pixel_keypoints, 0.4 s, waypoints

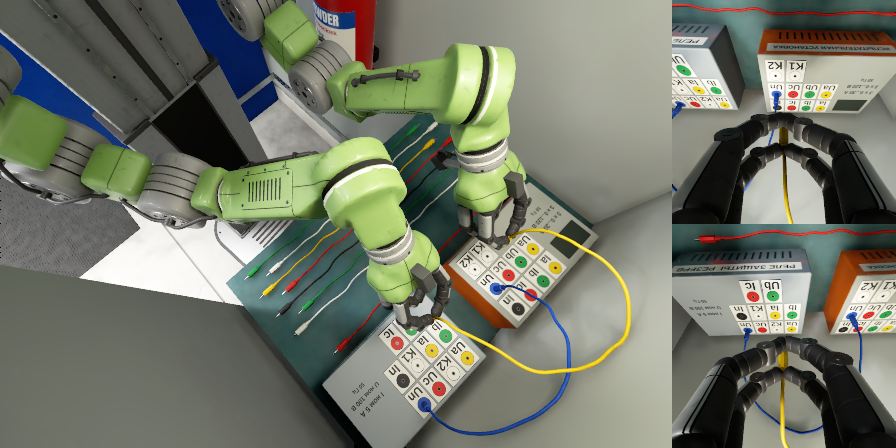R 131 123 480, 43 65 63, 74 -65 17, 0, tips 18 -3 145, 18 6 147, -18 6 146, -18 -9 145. L 256 11 509, 44 64 63, 74 -66 16, 0, tips 18 4 145, 18 -5 145, -18 -8 145, -18 8 145. Base. Camera 746, -6 -30 -95

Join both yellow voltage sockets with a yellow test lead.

R569561493588636494597622494t500536470i500449449m500450452r500548456 L658424499670502499662514499t500465471i500548452m500547457r500453457
